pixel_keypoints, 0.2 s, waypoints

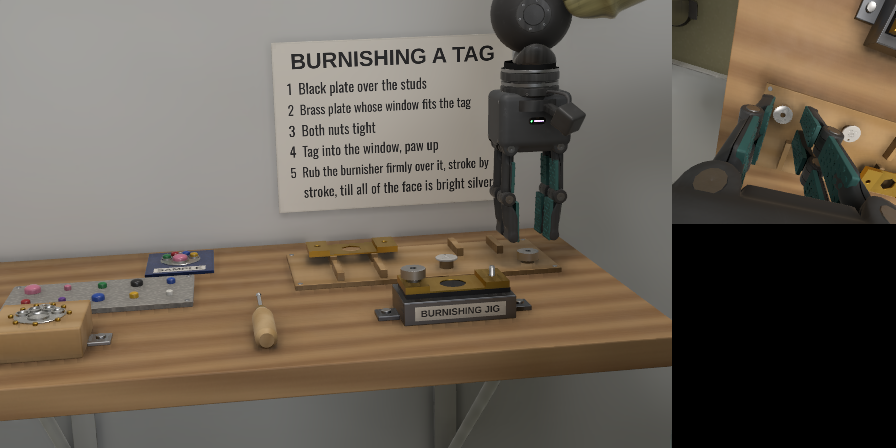R 217 -4 1136, 3 97 24, -99 6 -12, 32. Camera 334, -3 -97 -24

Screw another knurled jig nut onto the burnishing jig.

R691341501
